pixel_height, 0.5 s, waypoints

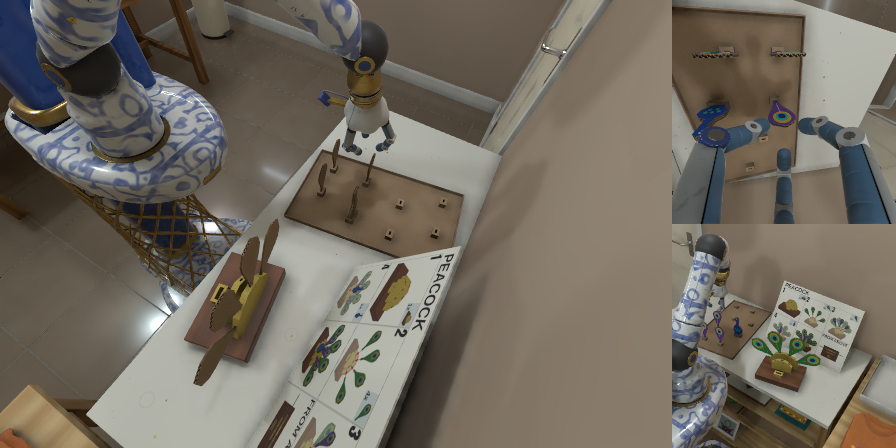R 95 505 529, 16 97 20, 77 -25 59, 38, tips 0 -27 147, 23 14 147, -24 14 146. Base. Camera 669, 4 85 52, 100 -4 0

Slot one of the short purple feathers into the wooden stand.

R368142158502500500501t500500500i500500500m500500500 B500500500
